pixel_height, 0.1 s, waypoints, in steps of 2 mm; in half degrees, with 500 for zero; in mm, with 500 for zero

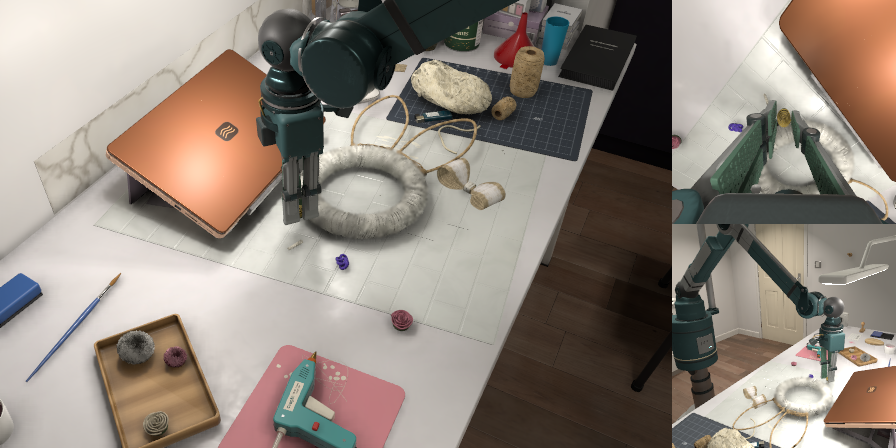R -67 771 870, 0 100 0, -36 0 93, 25. Camera 1589, 0 69 73, 100 0 0

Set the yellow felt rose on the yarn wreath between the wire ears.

R316168433500522501499
